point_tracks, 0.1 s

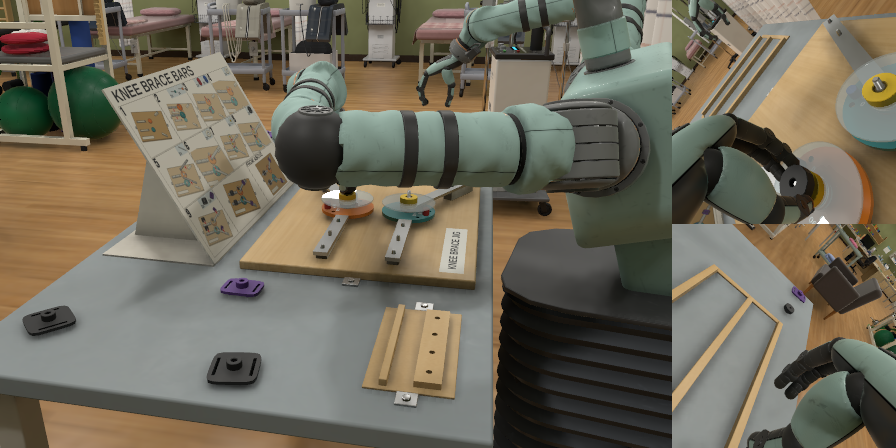R 238 -291 1555, 1 93 37, -91 -14 39, 42, tips 13 12 105, 18 67 105, 3 67 105. L 19 -70 1143, 0 93 36, -36 34 -87, 23, tips 13 -22 104, 21 -58 105, 5 -58 105. Base. Camera 432, -1 -93 -37
0: (437.7, 48.6, 1.511)
1: (448.1, 101.5, 1.543)
2: (422.7, 99.6, 1.567)
3: (0.013, 0.012, 0.105)
4: (0.018, 0.067, 0.105)
5: (0.003, 0.067, 0.105)
10: (346.0, 114.5, 1.099)
11: (341.5, 186.3, 1.124)
12: (350.1, 179.4, 1.161)
13: (0.013, -0.022, 0.104)
14: (0.021, -0.058, 0.105)
15: (0.005, -0.058, 0.105)
base: (0.000, 0.000, 0.000)

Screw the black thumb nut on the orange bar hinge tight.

4: (0.018, 0.066, 0.105)
10: (346.0, 114.4, 1.100)
11: (340.4, 184.4, 1.134)
12: (351.8, 180.8, 1.153)
13: (0.013, -0.030, 0.103)
14: (0.020, -0.052, 0.104)
15: (0.005, -0.052, 0.104)
